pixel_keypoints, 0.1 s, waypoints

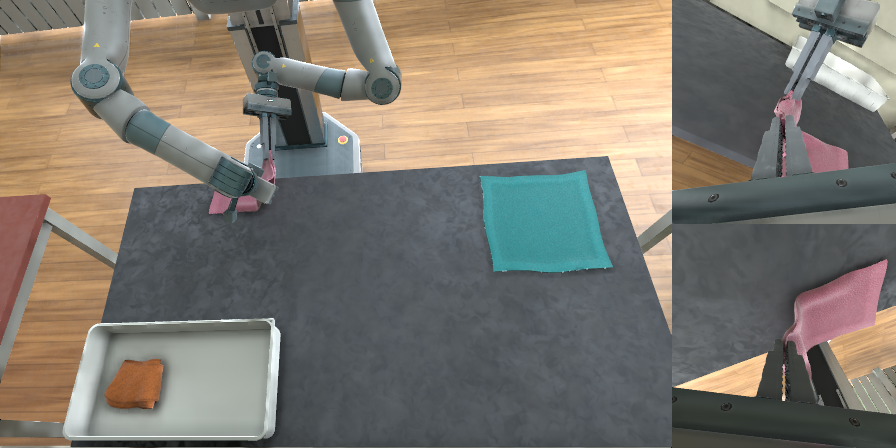R -191 -96 1150, 11 1 99, -89 -45 10, 5. L -188 -191 1195, 5 99 -10, -87 0 -48, 5. Base. Camera 1056, -12 -45 -89

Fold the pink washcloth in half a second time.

R405439486423443488417441487 L423329491421391494427392488 B501500500
